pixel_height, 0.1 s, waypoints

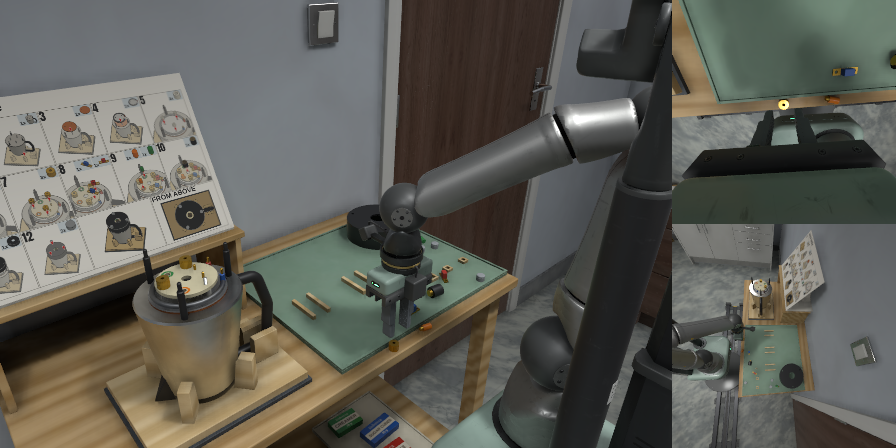R 103 564 729, -1 100 0, 76 0 65, 29. Base. Camera 620, 0 45 89, 100 0 0

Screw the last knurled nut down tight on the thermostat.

R395336031500501500500 B500501500
